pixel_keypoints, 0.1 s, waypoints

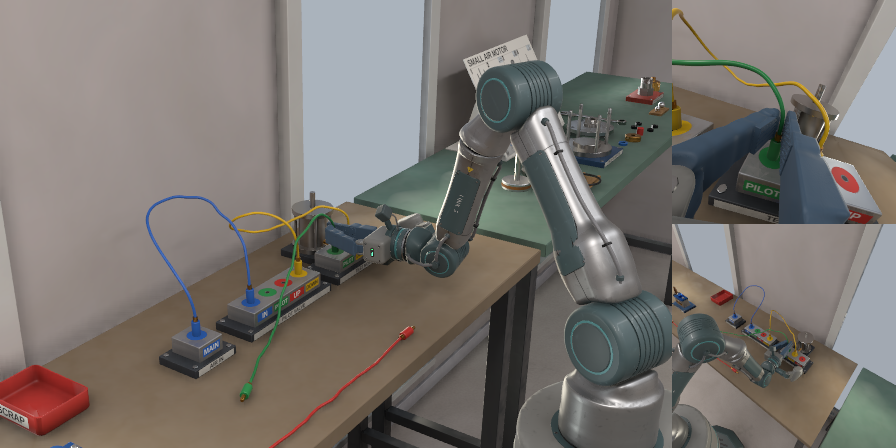R -9 14 1834, -86 -16 48, 50 -34 80, 7. Camera 1664, 0 -92 -39

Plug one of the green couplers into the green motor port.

R547525500491513501497508499
